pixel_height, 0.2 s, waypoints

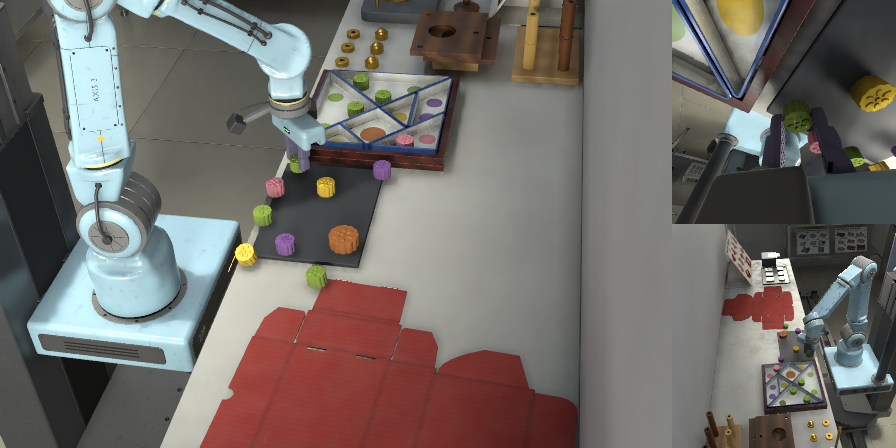R -121 903 1276, -1 100 0, 56 0 -83, 28. Camera 942, -4 64 77, 100 6 0

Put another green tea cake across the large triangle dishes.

R293136067500500500499
